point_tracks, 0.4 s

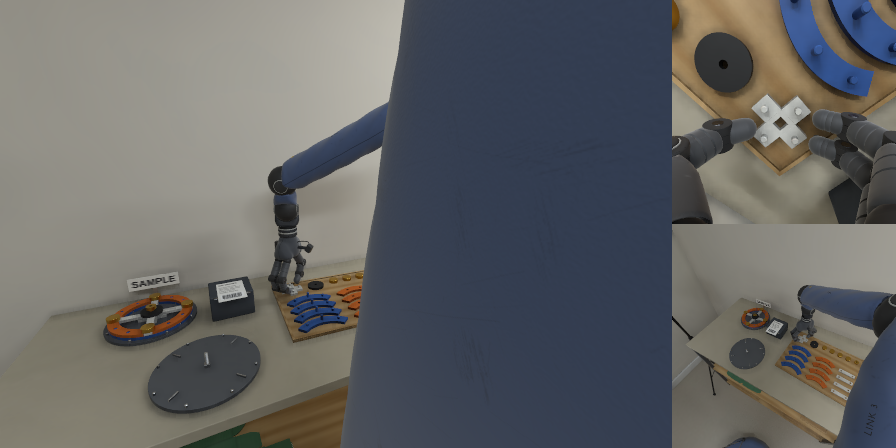R -152 208 1012, 1 97 26, -39 24 -89, 56, tips 0 -40 165, 15 38 166, -15 38 166. Base. Camera 491, -1 -97 -26
0: (287.9, 251.1, 0.981)
1: (295.5, 280.1, 1.046)
2: (283.7, 289.7, 0.978)
3: (0.000, -0.040, 0.165)
4: (0.015, 0.038, 0.166)
5: (-0.015, 0.038, 0.166)
base: (0.000, 0.000, 0.000)

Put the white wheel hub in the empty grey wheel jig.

0: (288.1, 254.8, 0.983)
1: (295.7, 283.4, 1.048)
2: (283.8, 293.3, 0.980)
3: (0.000, -0.040, 0.164)
